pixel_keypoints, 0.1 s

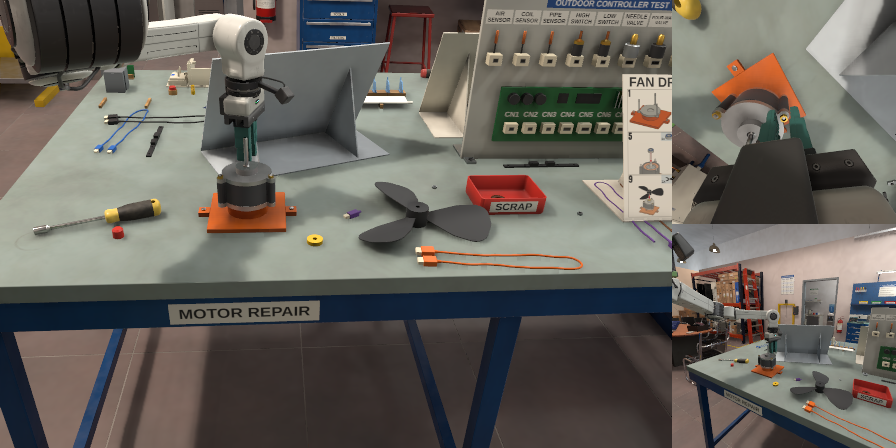R -178 -143 1193, -3 86 51, 22 -49 84, 19. Base. Camera 1479, 4 -86 -51

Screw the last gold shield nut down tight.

R408305500409394507412389494 B500500500
